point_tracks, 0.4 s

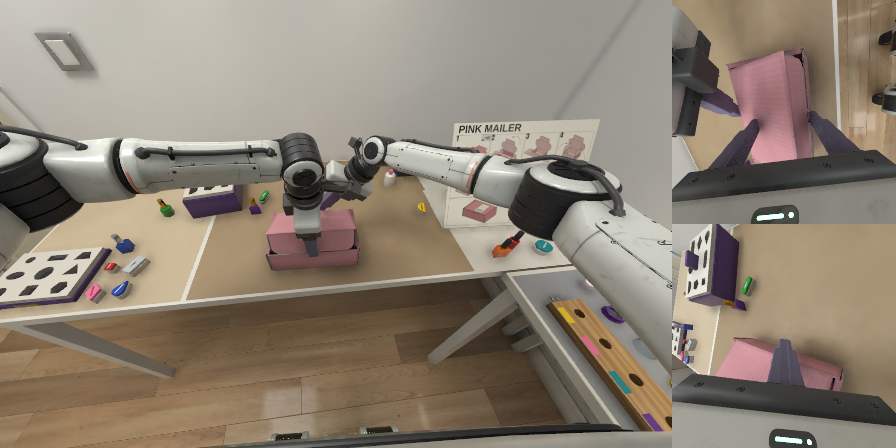R -49 -47 669, -56 42 71, 83 27 50, 0. L -59 23 562, -2 45 89, 8 89 -45, 95. Base. Head -3 47. Camera 1324, 0 -68 -73
0: (342.1, 185.3, 0.583)
1: (315.6, 206.1, 0.664)
2: (321.4, 208.1, 0.673)
10: (307.4, 207.7, 0.455)
11: (312.3, 253.9, 0.536)
12: (310.8, 212.3, 0.588)
base: (0.000, 0.000, 0.000)
head: (-0.054, 0.819)

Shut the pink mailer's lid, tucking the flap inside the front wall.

0: (342.0, 185.4, 0.584)
1: (315.6, 206.1, 0.664)
2: (321.4, 208.1, 0.674)
10: (308.7, 221.0, 0.468)
11: (313.2, 264.3, 0.549)
12: (311.8, 223.0, 0.601)
head: (-0.052, 0.820)
